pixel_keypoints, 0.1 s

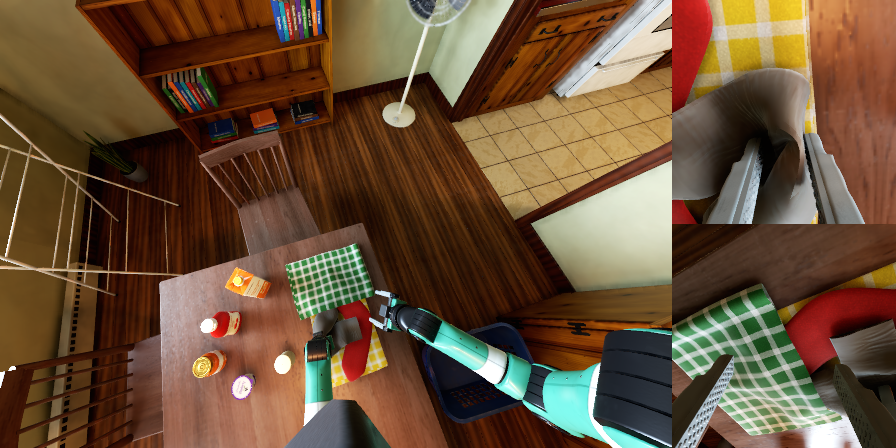R 136 280 763, -31 16 94, -27 93 -25, 80. L -48 433 827, 0 36 93, -95 28 -11, 32. Base. Camera 1706, 0 -36 -93

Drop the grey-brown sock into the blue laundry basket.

R558632500 L484680500481675501492670499 B500500500
